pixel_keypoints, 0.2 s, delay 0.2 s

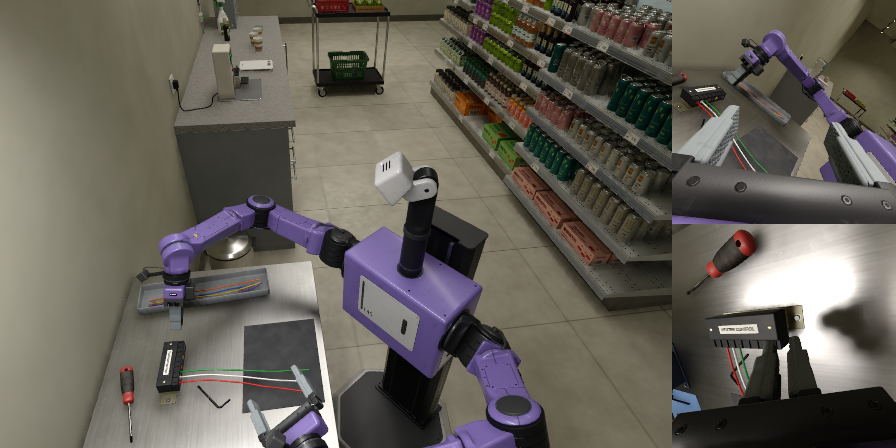R -435 271 1150, -10 96 26, -18 -27 95, 14. L -117 324 822, -49 -50 71, 79 -60 13, 94. Base. Camera 1044, 2 -77 -63

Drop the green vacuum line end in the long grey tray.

R350631461350700453352691455 L466826500 B500500500
